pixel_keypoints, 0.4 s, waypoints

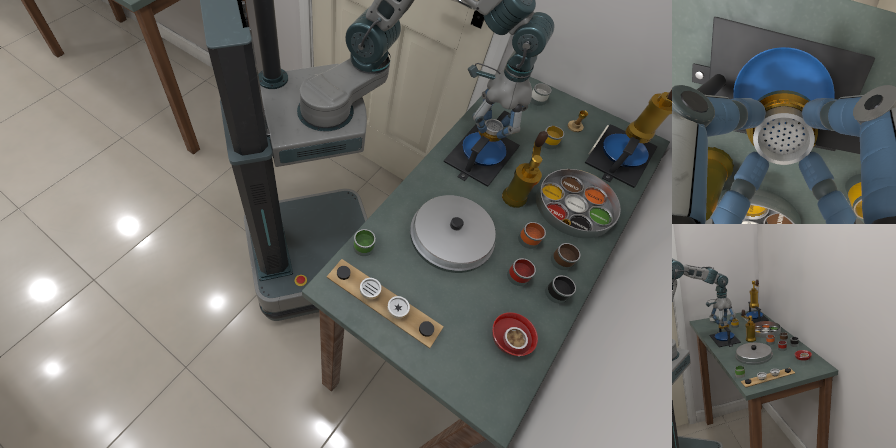R 416 -261 1177, -1 54 84, 94 -28 19, 46, tips 0 -33 156, 33 0 156, 0 31 156, -32 0 156. Base. Camera 959, 2 -54 -84

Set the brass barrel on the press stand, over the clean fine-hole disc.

R677278472645341472677330477t500485501i515500502m500517501r483500501 B500500500
